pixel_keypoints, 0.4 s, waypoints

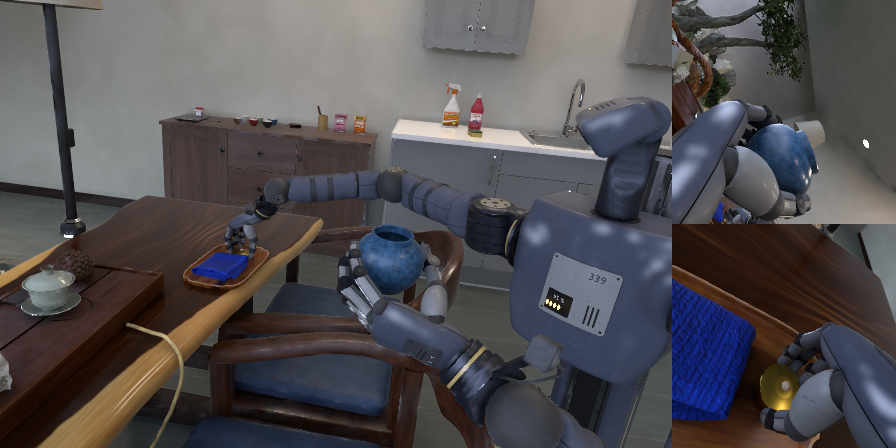R -268 78 1422, -7 94 34, -90 -21 38, 49, tips 15 15 125, 21 78 125, 4 79 125, -13 70 121, -28 72 109. L 65 36 592, -12 -78 62, 98 1 20, 71, tips 15 -5 124, 21 -91 125, 4 -92 125, -13 -88 122, -27 -88 109. Camera 1352, 7 -94 -34

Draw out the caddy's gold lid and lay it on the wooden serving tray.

R407476498417541497394532499t500493500i500507500m500506500r500509500l500509500 L575683500585542498523542502t503461493i498521499m501514499r502506500l500499500
